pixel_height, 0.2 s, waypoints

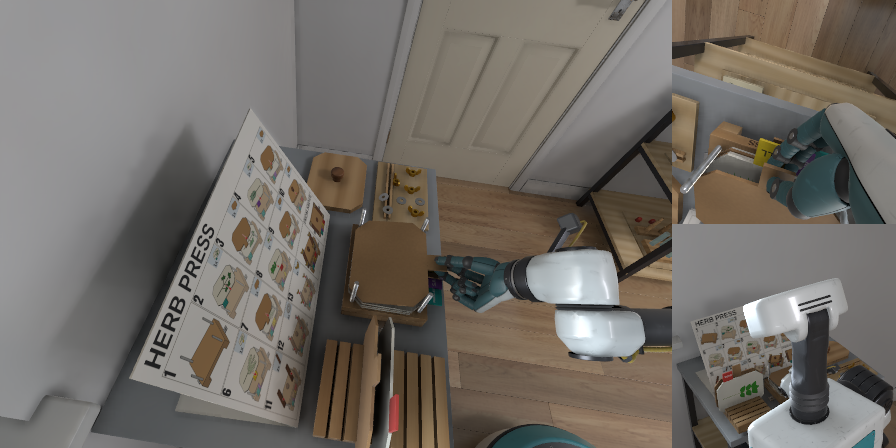R 239 524 302, -76 38 53, 39 92 -10, 2, tips 15 37 124, 23 54 126, 5 54 125, -10 43 56, -22 42 51. Base. Camera 608, 6 80 59, 100 -8 0

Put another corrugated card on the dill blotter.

R442264084500500500511t500495500i500509500m500507500r500499502l500499502 B500500500
